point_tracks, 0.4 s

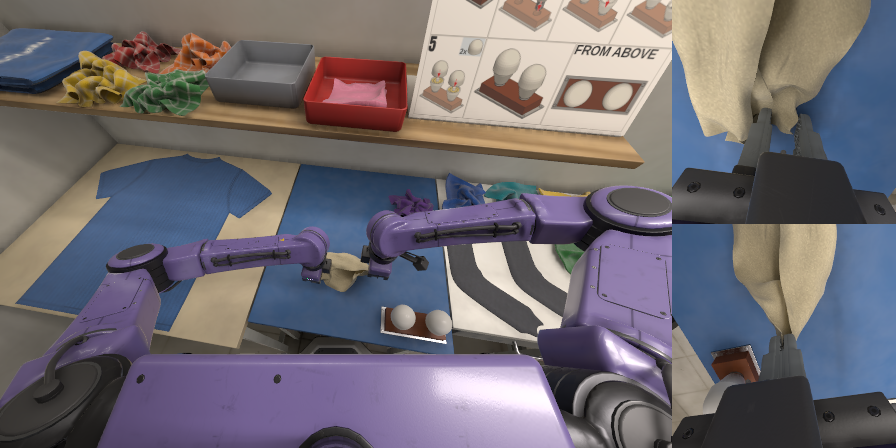R 108 132 622, 0 54 84, 19 -82 53, 2. L -58 160 705, 1 52 86, -20 84 -50, 27. Base. Head 0 57. Camera 695, 0 -54 -84
0: (381.2, 251.6, 0.522)
1: (373.4, 274.2, 0.616)
2: (374.1, 266.7, 0.628)
10: (312.9, 259.5, 0.603)
11: (314.8, 281.1, 0.694)
12: (318.3, 266.9, 0.717)
base: (0.000, 0.000, 0.000)
head: (0.000, 1.001)

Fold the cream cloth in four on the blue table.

0: (381.2, 251.3, 0.522)
1: (373.3, 274.4, 0.616)
2: (374.2, 266.1, 0.629)
10: (313.6, 259.2, 0.610)
11: (315.1, 280.2, 0.701)
12: (318.2, 267.6, 0.723)
head: (0.002, 1.002)
